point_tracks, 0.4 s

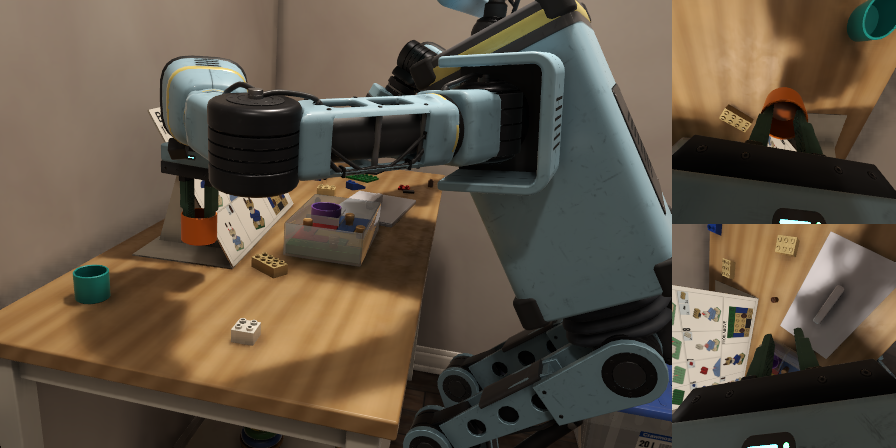R 78 -195 1292, -50 79 36, 83 31 47, 29. L -223 -8 900, -8 94 32, -94 -18 30, 29. Base. Camera 395, 7 -95 -32
0: (395.6, 94.9, 1.249)
1: (359.8, 135.8, 1.280)
2: (376.4, 143.6, 1.303)
10: (198.2, 145.2, 0.861)
11: (185.4, 215.2, 0.907)
12: (211.5, 220.6, 0.892)
base: (0.000, 0.000, 0.000)

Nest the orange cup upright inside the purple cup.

0: (395.5, 95.0, 1.249)
1: (359.7, 135.8, 1.281)
2: (376.3, 143.7, 1.303)
10: (263.0, 126.0, 0.910)
11: (249.3, 192.6, 0.962)
12: (272.7, 199.0, 0.936)
